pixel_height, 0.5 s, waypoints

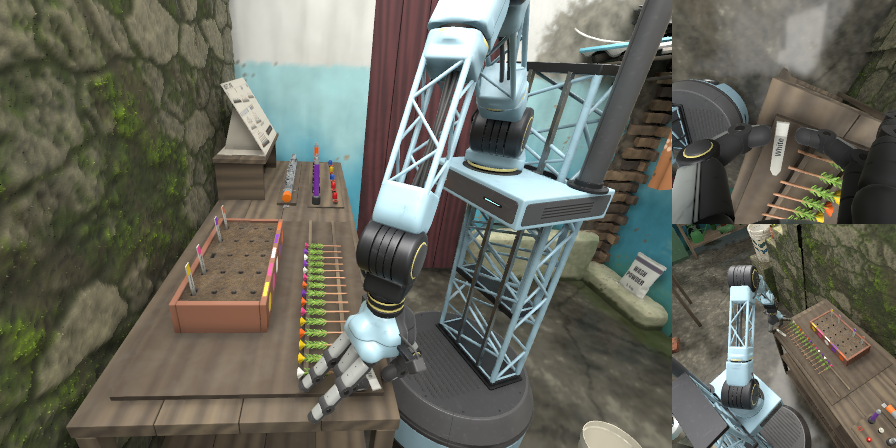R 94 527 423, 1 100 0, -93 1 -38, 28, tips 0 -27 158, 30 125 157, 0 24 161, -30 122 159. Camera 553, 2 44 90, 100 -4 0

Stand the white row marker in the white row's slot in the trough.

R373385013500500500499t500501500i500500500m500499499r500504497
